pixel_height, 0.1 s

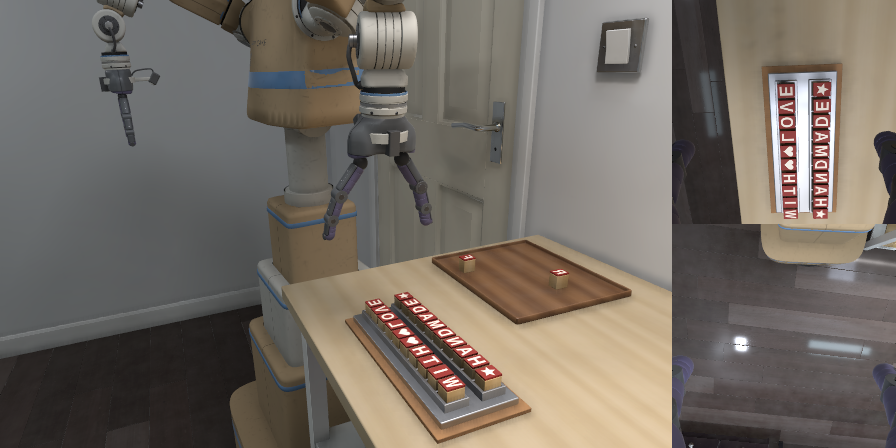R -487 144 1111, 0 100 0, 42 0 -91, 126, tips 0 -74 146, 0 74 147. L 50 216 620, -4 100 6, 94 2 35, 126, tips 0 74 146, 0 -74 146. Base. Camera 395, -2 33 94, 100 5 0

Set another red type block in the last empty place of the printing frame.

R129135251500500500500 L379209198496500497500t500500500i500500500 B500500500
